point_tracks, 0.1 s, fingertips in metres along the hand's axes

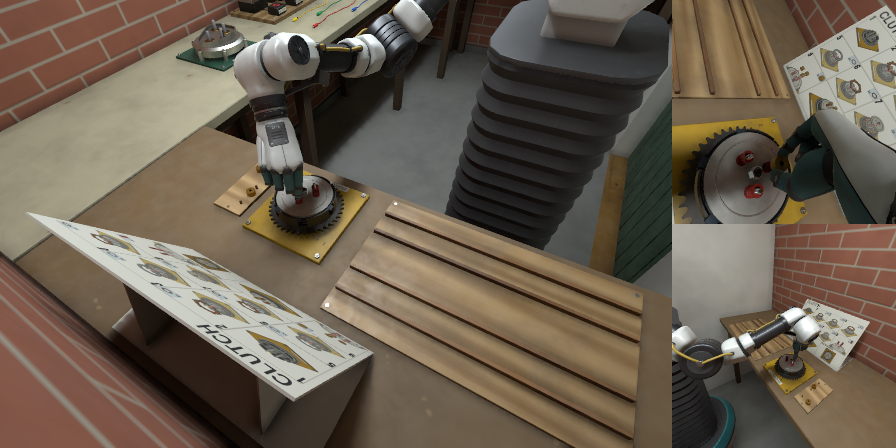R -79 -71 681, 5 64 76, 25 73 -63, 5, tips 14 32 124, 15 61 125, 7 44 71, -10 41 63, -21 40 57. Base. Camera 558, -6 -64 -76
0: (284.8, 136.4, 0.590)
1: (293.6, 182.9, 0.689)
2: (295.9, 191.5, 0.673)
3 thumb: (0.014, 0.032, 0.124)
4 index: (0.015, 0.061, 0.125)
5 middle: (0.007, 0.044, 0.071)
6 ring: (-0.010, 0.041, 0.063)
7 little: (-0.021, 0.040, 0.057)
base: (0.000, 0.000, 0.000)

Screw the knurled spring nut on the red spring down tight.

0: (285.4, 136.6, 0.589)
1: (297.0, 183.8, 0.687)
2: (294.0, 190.8, 0.675)
3 thumb: (0.017, 0.044, 0.120)
4 index: (0.017, 0.050, 0.122)
5 middle: (0.007, 0.044, 0.069)
6 ring: (-0.010, 0.041, 0.061)
7 little: (-0.021, 0.040, 0.056)
